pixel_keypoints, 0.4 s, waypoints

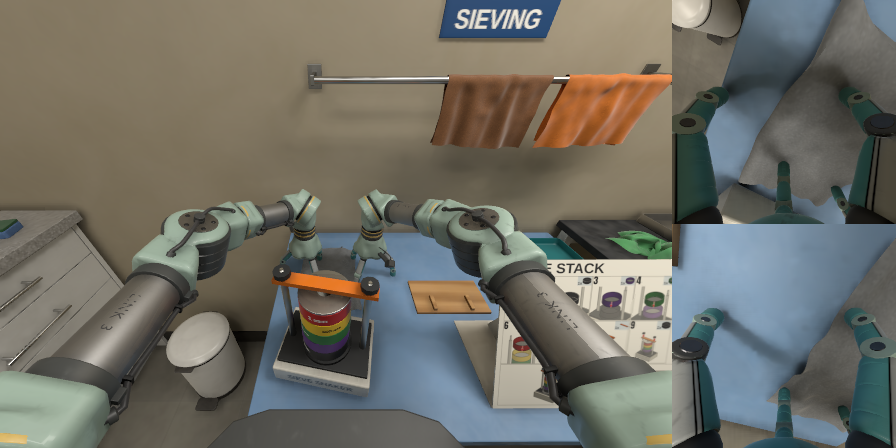R 97 150 762, -1 81 59, -100 -2 2, 142, tips 0 -80 147, 70 40 147, -69 41 147. L -92 149 761, -4 80 59, 49 -50 71, 133, tips 0 74 147, 65 -37 147, -64 -38 146. Base. Head 0 36. Camera 1385, 0 -81 -59

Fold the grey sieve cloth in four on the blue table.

R533522492557568493505566494t500500500i498497501m500499500 L468522492483544494455591493t500500501i500500500m501502500 B500500500 E500499
